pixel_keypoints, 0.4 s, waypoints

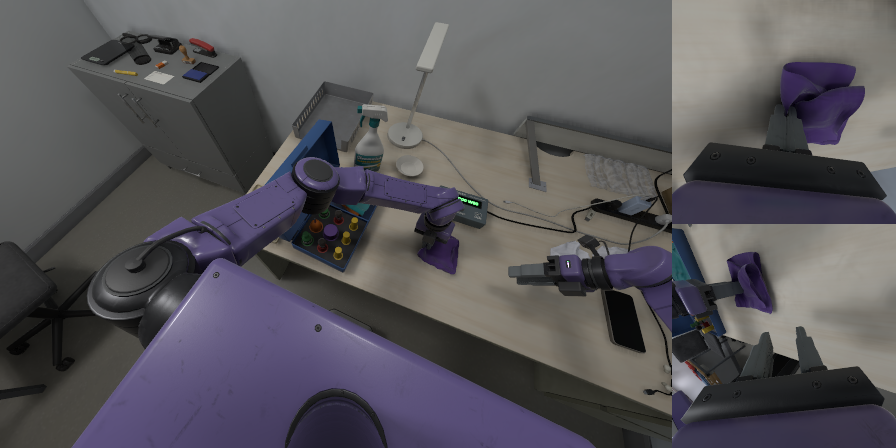R 475 134 582, -53 22 82, 78 51 37, 34. L 301 64 734, 15 55 82, 83 38 -40, 4. Base. Head 25 62. Camera 697, 0 -47 -88

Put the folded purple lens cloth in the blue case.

R746572502675569500685582501 L607496463597527476592523469 B500500501 E499500
